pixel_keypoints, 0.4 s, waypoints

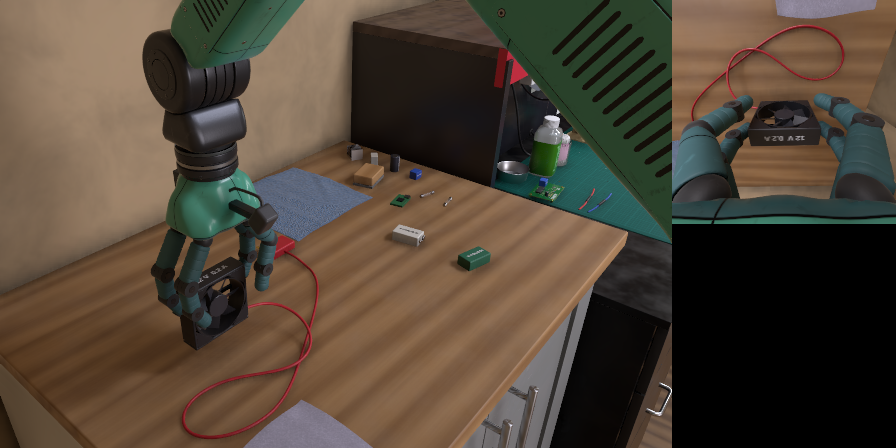R -127 75 664, 0 87 50, -65 38 -66, 67, tips 18 -42 146, 18 41 147, -18 46 147, -18 -45 147. Camera 499, 1 -87 -50

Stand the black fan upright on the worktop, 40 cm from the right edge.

R466460482496577487439635481t500500500i500500500m500480498r500520498
